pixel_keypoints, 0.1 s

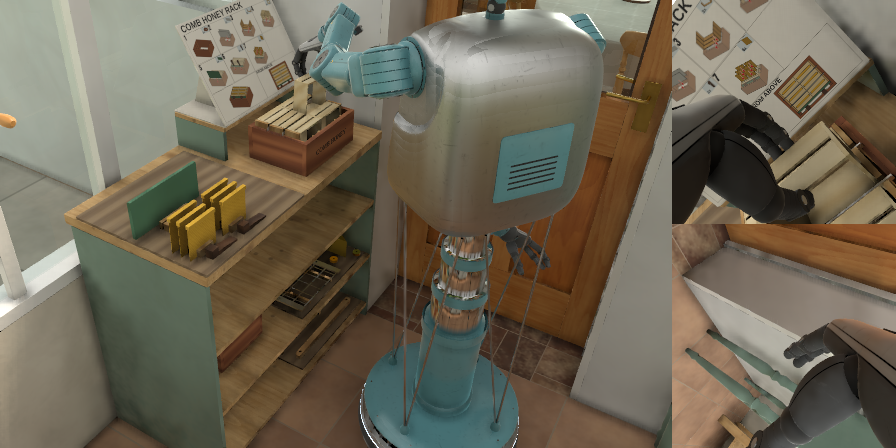R 560 125 1936, 39 87 -30, 75 -11 65, 96, tips 15 -12 123, 21 106 124, 4 106 125. L -73 -434 1993, -7 83 56, 85 35 -40, 42, tips 15 -18 124, 23 -74 125, 6 -74 125. Base. Camera 1822, 3 -81 -58

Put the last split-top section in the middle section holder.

L476220500481283502468275499t500490499i500505499m500505499 B500500500
